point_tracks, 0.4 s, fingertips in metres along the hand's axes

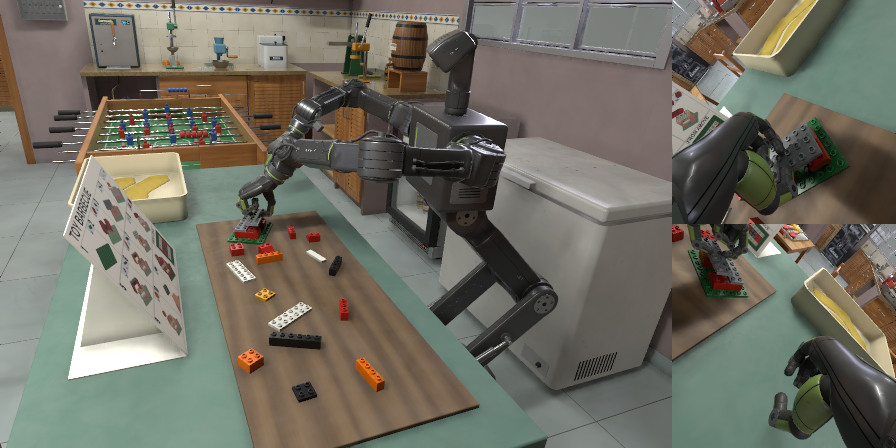R -177 -159 1517, -4 91 42, -86 18 -48, 13, tips 17 27 107, 17 67 108, 6 43 74, -10 40 67, -22 39 60. L -216 -16 1273, -3 90 43, 99 7 -8, 8, tips 17 -31 107, 18 -62 108, 6 -45 63, -10 -43 56, -22 -42 51. Base. Camera 581, 4 -91 -42
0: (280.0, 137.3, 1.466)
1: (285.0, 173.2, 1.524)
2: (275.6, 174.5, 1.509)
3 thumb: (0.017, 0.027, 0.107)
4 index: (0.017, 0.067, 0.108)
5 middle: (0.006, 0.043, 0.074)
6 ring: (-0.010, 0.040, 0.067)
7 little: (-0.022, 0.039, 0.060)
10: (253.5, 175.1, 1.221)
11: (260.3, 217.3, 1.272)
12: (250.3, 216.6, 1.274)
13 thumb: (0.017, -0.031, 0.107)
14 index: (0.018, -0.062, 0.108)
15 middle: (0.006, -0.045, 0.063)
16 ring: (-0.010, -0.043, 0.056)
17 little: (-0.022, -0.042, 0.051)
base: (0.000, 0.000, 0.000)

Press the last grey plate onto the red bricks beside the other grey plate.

0: (280.0, 137.3, 1.466)
1: (284.8, 173.2, 1.524)
2: (275.6, 174.5, 1.508)
5 middle: (0.006, 0.044, 0.074)
7 little: (-0.021, 0.039, 0.059)
10: (253.2, 175.2, 1.223)
11: (258.5, 217.3, 1.273)
12: (251.3, 216.7, 1.275)
13 thumb: (0.018, -0.041, 0.102)
14 index: (0.020, -0.053, 0.103)
16 ring: (-0.010, -0.044, 0.055)
17 little: (-0.021, -0.042, 0.052)
